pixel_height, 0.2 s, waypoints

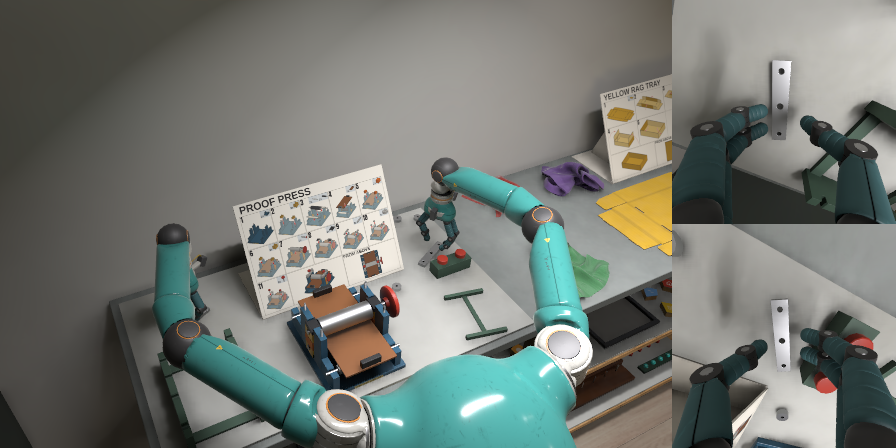R 279 1117 1316, 0 100 0, 81 0 -58, 36, tips 0 -27 145, 12 26 146, -12 26 146. L -371 1119 1047, -1 100 -1, 81 0 -58, 35, tips 0 27 145, 12 -26 146, -12 -26 146. Base. Camera 1177, 0 63 78, 100 0 0

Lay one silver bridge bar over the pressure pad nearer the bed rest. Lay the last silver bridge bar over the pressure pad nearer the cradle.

R435240058500500500501t500499500i500499500m500500500 L188310057500500500501t500500500i500500500m500500500 B500500500
